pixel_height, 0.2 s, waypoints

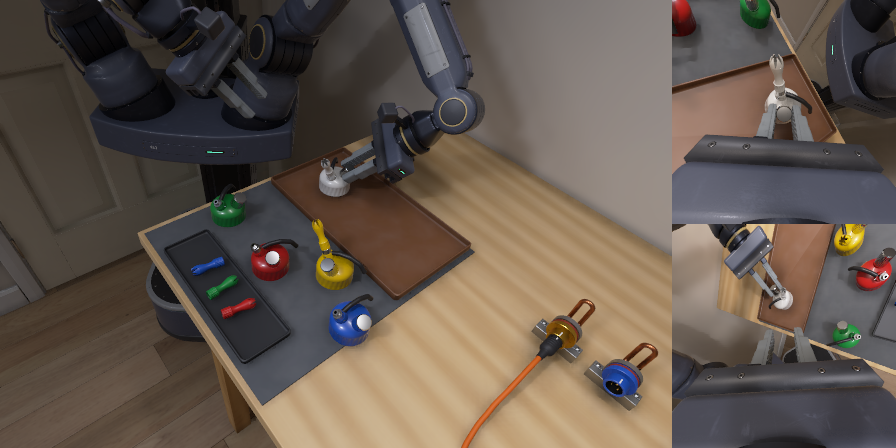R -105 344 610, 59 79 16, -43 47 -77, 28. L 64 487 637, -71 69 15, -8 -29 95, 21. Camera 545, 6 70 71, 100 -8 0

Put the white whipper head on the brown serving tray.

R251100201500500500500 L348171053500500500479
